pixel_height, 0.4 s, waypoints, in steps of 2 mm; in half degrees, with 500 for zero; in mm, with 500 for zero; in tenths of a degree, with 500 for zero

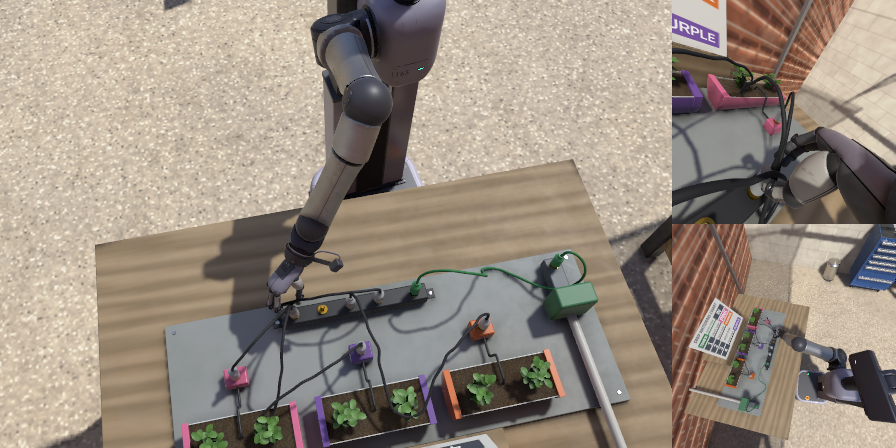R -105 1337 463, 12 93 -34, -83 -9 -55, 26, tips 13 20 104, 20 58 105, 5 59 105, -8 34 56. Base. Camera 2263, 0 90 44, 100 0 0

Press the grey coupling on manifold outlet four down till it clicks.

R290306462500500500488t499506500i500493500m500493500r500500500 B500500500
